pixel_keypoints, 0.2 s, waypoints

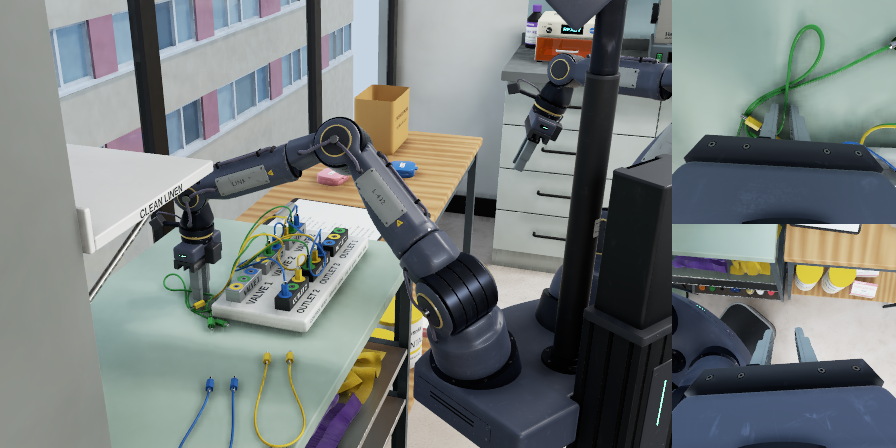R 407 -137 1745, -36 83 43, 17 -39 90, 30. L -278 139 1619, -1 91 41, 37 -37 85, 16. Base. Camera 788, -1 -92 -40

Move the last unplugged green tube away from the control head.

R707335500681412500681401500 L361520500368594499362604502 B500500500
